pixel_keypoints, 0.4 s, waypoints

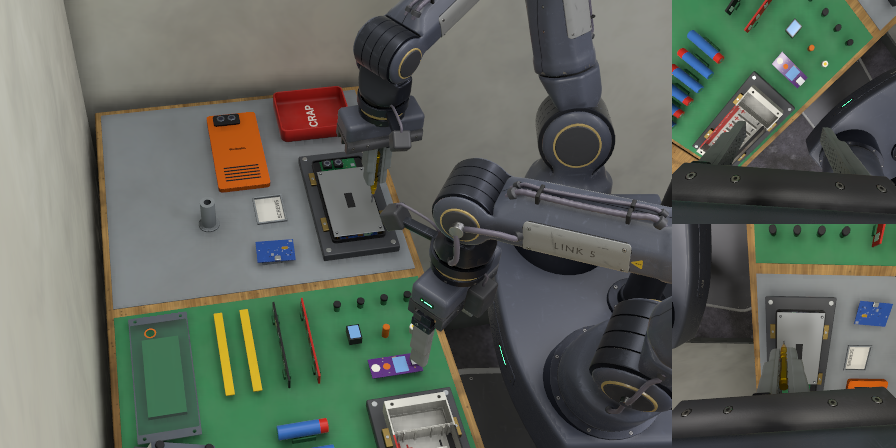R 57 -72 1360, -4 67 74, -95 20 -24, 7. L 130 126 1122, -4 67 74, 64 -55 53, 88. Base. Camera 1069, 4 -67 -74

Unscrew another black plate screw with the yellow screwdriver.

R541318509541417503528407514 L621560500
